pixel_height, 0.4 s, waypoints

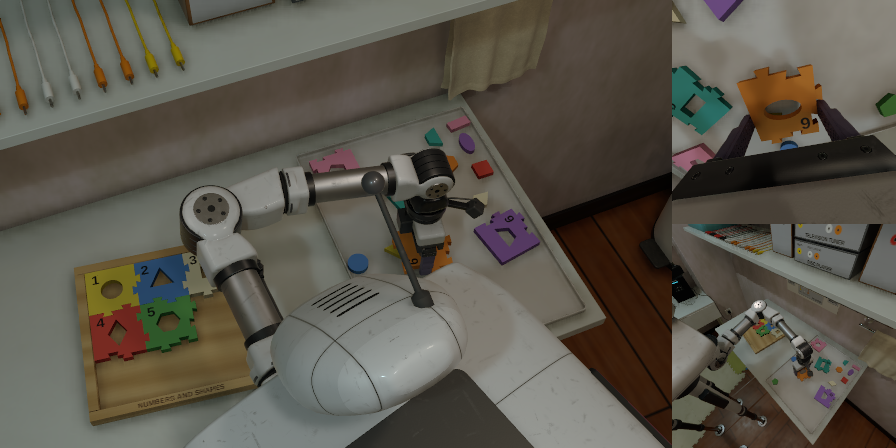R 159 1363 876, 0 100 2, 17 2 -99, 86. Base. Camera 1426, 0 83 56, 100 -1 0

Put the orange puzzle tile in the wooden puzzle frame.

R360258070499551501499 B500500500
